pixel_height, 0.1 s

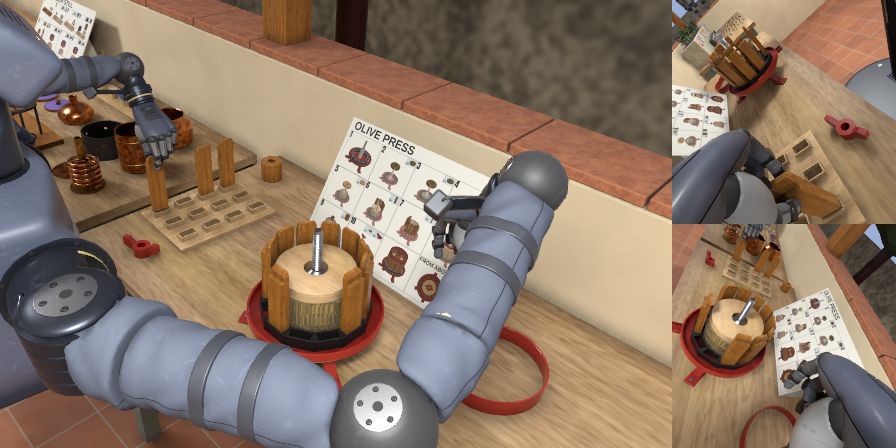R 185 512 660, 0 100 0, -27 0 96, 49, tips 15 3 125, 15 90 125, 6 44 75, -10 40 66, -22 39 60. L -396 681 1241, 0 100 0, -67 0 74, 6, tips 15 -30 124, 16 -58 125, 6 -44 71, -10 -41 63, -21 -40 57. Base. Camera 833, 2 56 83, 100 -4 0

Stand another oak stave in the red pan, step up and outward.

R451268322t500500500i500500500m500500500r500500500l501500499 L158160169500496500494t501488497i502512496m500500497r500500498l500500498 B500500500
